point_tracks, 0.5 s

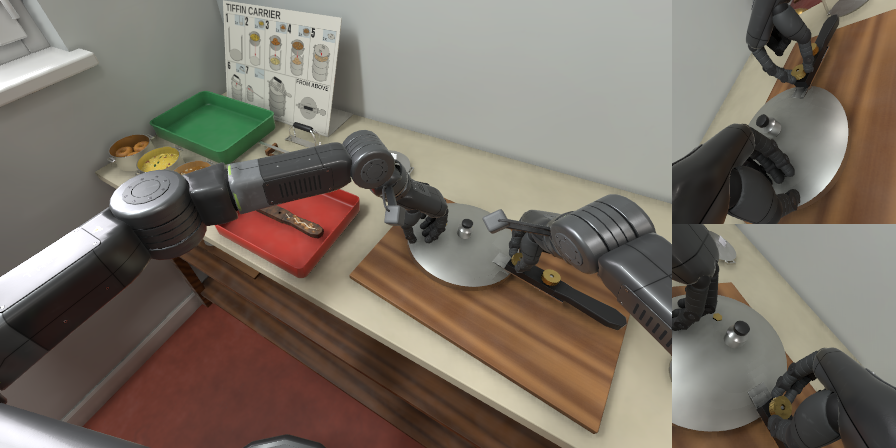R 322 61 587, 7 66 75, 29 -73 62, 17, tips 15 31 124, 24 61 126, 6 65 125, -10 43 56, -22 42 51. L 165 25 655, 7 66 75, -99 15 -5, 14, tips 15 -32 124, 21 -61 125, 4 -61 125, -12 -62 122, -28 -64 109. Base. Camera 1368, -7 -66 -75
0: (547.1, 210.6, 0.497)
1: (519.7, 266.3, 0.576)
2: (518.8, 249.4, 0.598)
3: (0.015, 0.031, 0.124)
4: (0.024, 0.061, 0.126)
5: (0.006, 0.065, 0.125)
6: (-0.010, 0.043, 0.056)
7: (-0.022, 0.042, 0.051)
10: (428.3, 190.5, 0.565)
11: (411.0, 237.0, 0.654)
12: (428.0, 234.3, 0.656)
13: (0.015, -0.032, 0.124)
14: (0.021, -0.061, 0.125)
15: (0.004, -0.061, 0.125)
16: (-0.012, -0.062, 0.122)
17: (-0.028, -0.064, 0.109)
base: (0.000, 0.000, 0.000)

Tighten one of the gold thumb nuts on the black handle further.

0: (546.8, 210.3, 0.498)
1: (517.6, 262.0, 0.582)
2: (521.5, 253.5, 0.593)
3: (0.017, 0.048, 0.118)
4: (0.022, 0.051, 0.122)
5: (0.005, 0.055, 0.121)
6: (-0.010, 0.044, 0.056)
7: (-0.021, 0.042, 0.051)
10: (428.1, 191.7, 0.567)
11: (410.3, 238.0, 0.656)
12: (427.7, 235.3, 0.658)
14: (0.021, -0.063, 0.126)
